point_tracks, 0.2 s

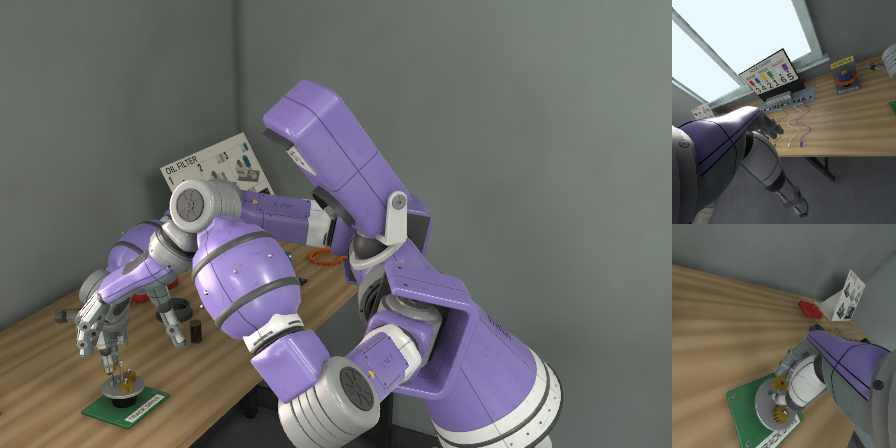R -439 269 1615, -1 93 36, -20 -35 91, 17, tips 15 29 124, 24 61 125, 6 60 125, -10 43 56. L -271 156 1122, -1 93 36, 100 -1 7, 96, tips 15 12 123, 21 -106 124, 4 -106 125, -13 -107 122. Base. Camera 933, 1 -93 -36
0: (103.2, 306.2, 1.572)
1: (108.2, 366.7, 1.598)
2: (109.1, 357.1, 1.632)
3: (0.015, 0.029, 0.124)
4: (0.024, 0.061, 0.125)
5: (0.006, 0.060, 0.125)
6: (-0.010, 0.043, 0.056)
10: (126.9, 257.2, 1.078)
11: (177.3, 338.0, 1.126)
12: (89.9, 339.9, 1.118)
13: (0.015, 0.012, 0.123)
14: (0.021, -0.106, 0.124)
15: (0.004, -0.106, 0.125)
16: (-0.013, -0.107, 0.122)
base: (0.000, 0.000, 0.000)

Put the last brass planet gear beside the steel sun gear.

0: (103.9, 307.4, 1.573)
1: (109.3, 365.8, 1.605)
2: (109.3, 360.2, 1.625)
3: (0.016, 0.045, 0.119)
4: (0.022, 0.054, 0.122)
5: (0.006, 0.052, 0.121)
6: (-0.010, 0.044, 0.056)
10: (127.0, 257.3, 1.078)
11: (177.4, 338.1, 1.126)
12: (90.0, 339.9, 1.118)
